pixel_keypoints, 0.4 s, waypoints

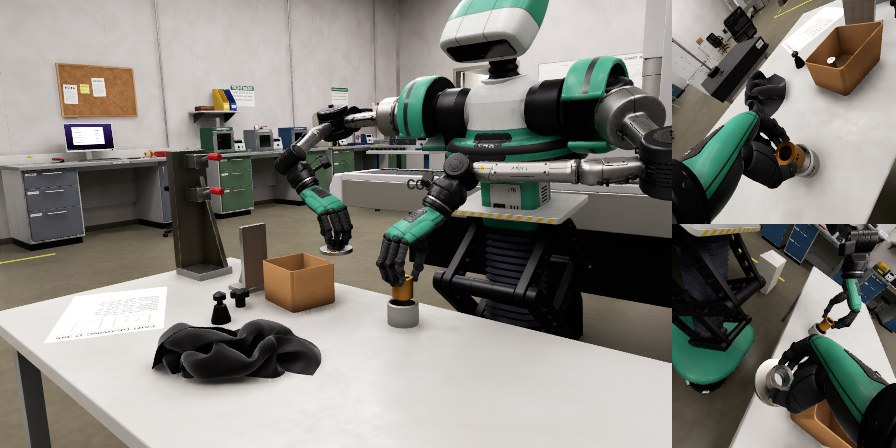R 0 37 1248, 13 95 27, 72 9 -68, 36, tips 15 21 124, 21 72 125, 3 72 126, -12 65 121, -27 67 109. L 127 98 983, 0 98 22, 96 -6 28, 32, tips 15 -24 124, 21 -71 125, 4 -71 126, -12 -64 122, -28 -66 109. Camera 365, -3 -98 -17

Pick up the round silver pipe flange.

R492448500493519496505522504t502525493i499485496m501490497r500500500l500500500 L568506506575596504557598508t502474492i499517495m501510497r500500500l500500500
